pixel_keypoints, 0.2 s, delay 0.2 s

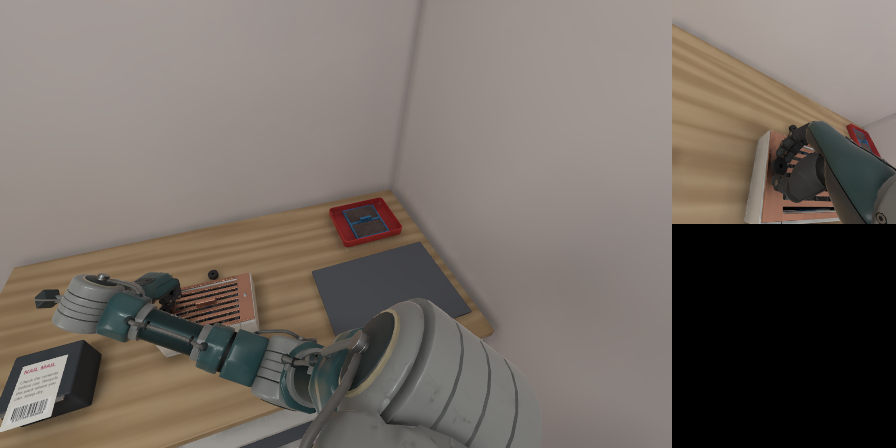R -379 187 680, 1 72 69, 6 -69 72, 23, tips 14 28 124, 24 67 125, 6 65 125, -10 43 55, -22 42 51. Base. Head -64 44. Camera 693, 0 -72 -69

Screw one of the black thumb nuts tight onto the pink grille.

R305576505335637507324615502t501494500i500504500m500506500r500497507l501498506 B500500500
